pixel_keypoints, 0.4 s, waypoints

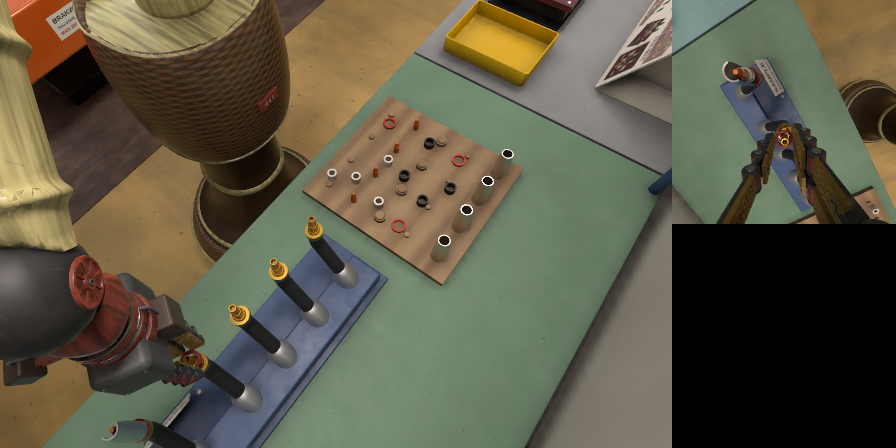R -182 164 520, 5 43 90, -42 -81 41, 25. Camera 711, -5 -44 -90

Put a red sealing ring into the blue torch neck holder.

R310674527357723524349679518
